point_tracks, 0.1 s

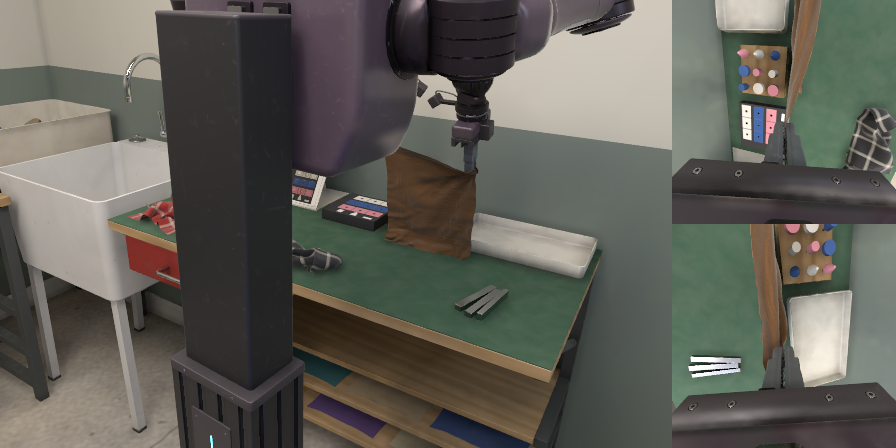R 302 -130 1228, 12 81 57, 53 -54 65, 2. L 127 -197 1324, 12 81 57, -53 54 -65, 2. Base. Camera 1404, 2 -92 -38
0: (470.6, 115.9, 1.160)
1: (467.4, 167.4, 1.221)
2: (471.1, 162.9, 1.236)
10: (384.2, 95.1, 1.255)
11: (385.3, 143.9, 1.317)
12: (389.6, 139.9, 1.331)
base: (0.000, 0.000, 0.000)

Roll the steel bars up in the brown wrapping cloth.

0: (466.1, 125.4, 1.149)
1: (463.1, 176.9, 1.210)
2: (466.7, 172.4, 1.224)
10: (378.6, 104.4, 1.243)
11: (379.7, 153.5, 1.303)
12: (384.7, 148.7, 1.320)
